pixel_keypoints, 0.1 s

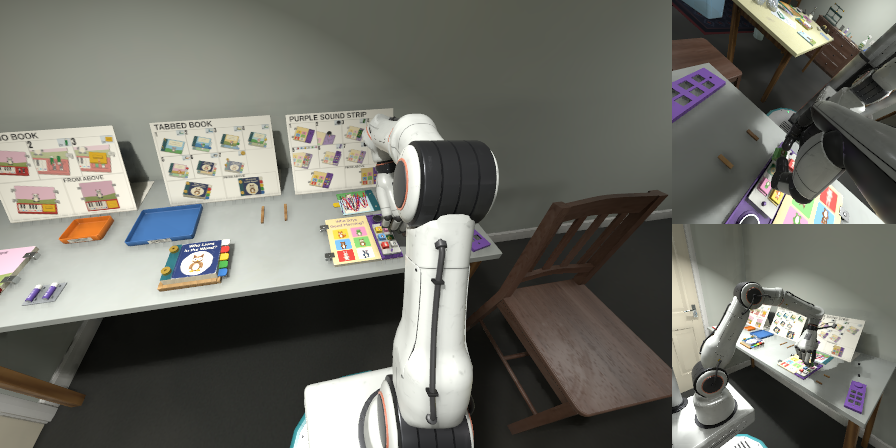R 196 13 796, 2 64 77, 37 71 -60, 4, tips 25 48 154, 26 83 157, 9 64 89, -14 61 80, -31 59 72. Base. Camera 639, 0 -71 -70

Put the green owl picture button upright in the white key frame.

R561468533554508519555512525t501508497i501493497m500500500r500500500l501500500 B500500500
